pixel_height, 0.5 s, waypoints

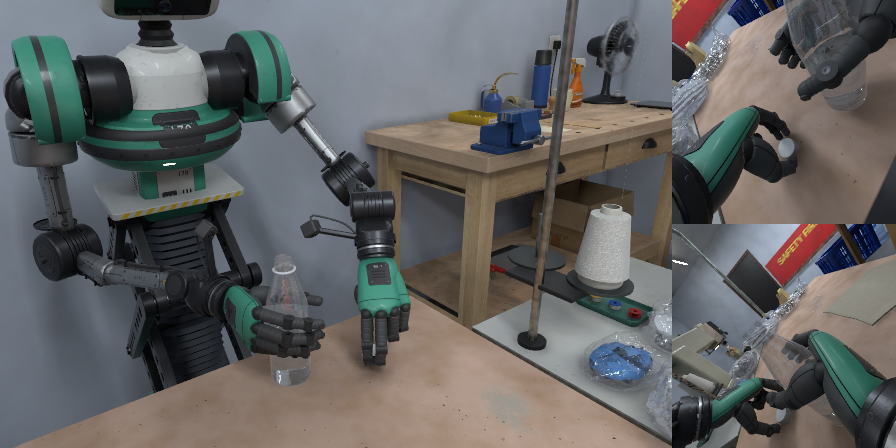R -43 368 627, 99 12 5, 5 -5 -100, 65, tips 15 7 125, 21 89 125, 4 86 126, -12 87 122, -27 86 110. L 40 454 668, 0 100 1, -6 -1 100, 37, tips 16 -23 124, 24 -74 125, 6 -75 125, -10 -40 65, -21 -39 59. Camera 474, -1 35 94, 100 3 0

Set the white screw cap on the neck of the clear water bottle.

R316312107500500500449t503540491i500478498m500488498r500495500l499504499 L370348017500500500502t500502501i500502500m500502500r500500500l500500501
